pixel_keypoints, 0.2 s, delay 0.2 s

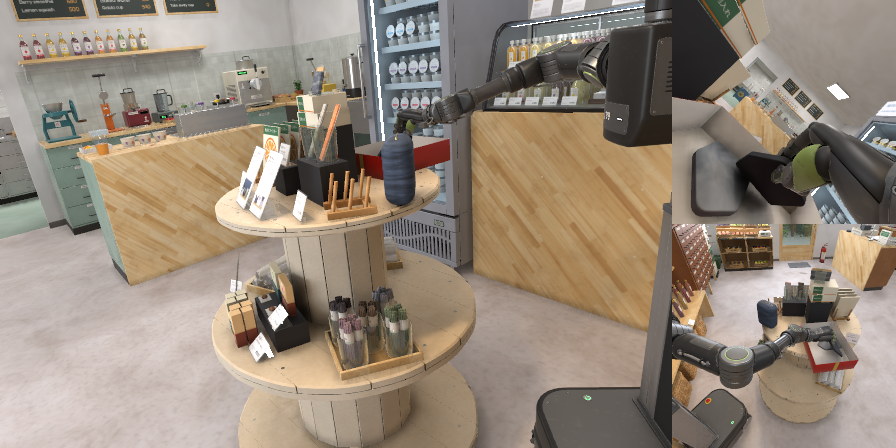R 211 -296 1490, -27 64 72, -58 -71 41, 5, tips 16 39 113, 24 61 112, 7 59 115, -12 58 111, -28 58 99. Camera 1230, -12 -93 -34

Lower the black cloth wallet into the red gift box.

R576325502568377497560367501t500499500i500501500m500501500r500501500l500501500
